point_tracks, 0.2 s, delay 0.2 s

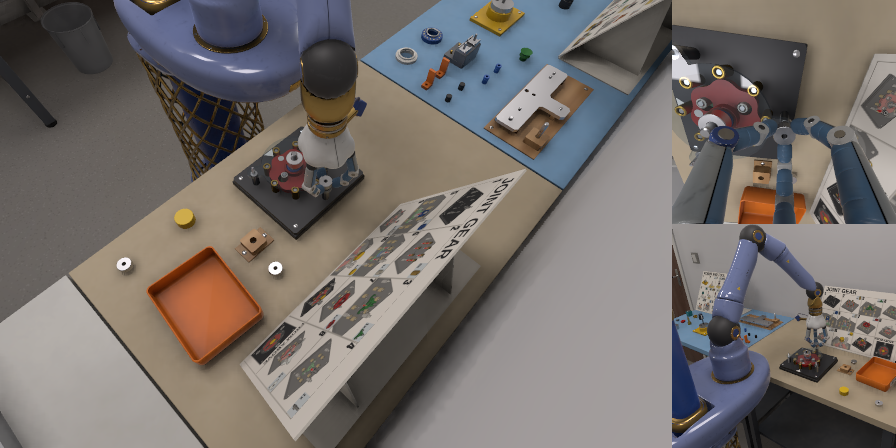R -19 -79 713, -4 47 88, 41 81 -42, 20, tips 0 -17 146, 16 8 146, -15 10 145. Base. Camera 1517, 3 -47 -88
0: (325.8, 136.3, 0.607)
1: (320.3, 171.8, 0.721)
2: (328.8, 188.2, 0.704)
3: (0.000, -0.017, 0.146)
4: (0.016, 0.008, 0.146)
5: (-0.015, 0.010, 0.145)
base: (0.000, 0.000, 0.000)

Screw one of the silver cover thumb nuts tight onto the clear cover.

0: (324.4, 137.2, 0.606)
1: (326.5, 176.1, 0.717)
2: (320.5, 185.8, 0.706)
3: (0.000, -0.005, 0.140)
4: (-0.003, -0.001, 0.135)
5: (-0.001, -0.001, 0.136)
